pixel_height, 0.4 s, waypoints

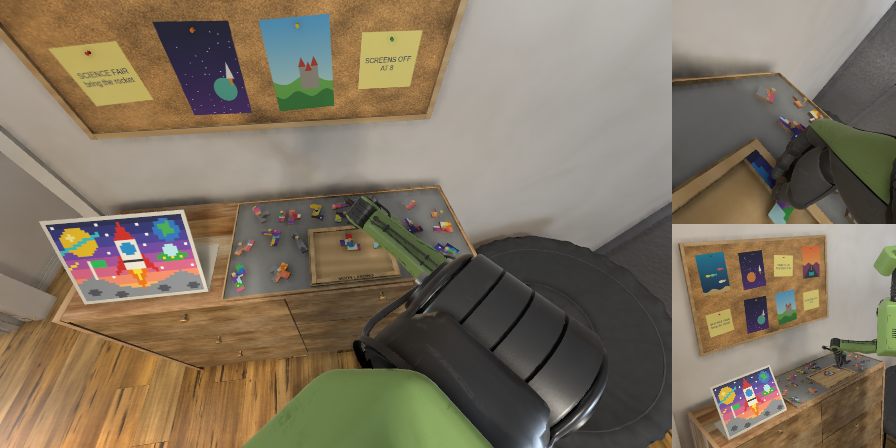R 154 674 474, -2 100 3, 91 0 42, 5, tips 15 37 125, 24 56 126, 6 58 125, -10 40 62. Base. Head -40 52. Camera 712, 0 79 62, 100 0 0

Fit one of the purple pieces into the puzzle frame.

R381235037500500500508t500496500i500506500m500504500r500500501 B500500500
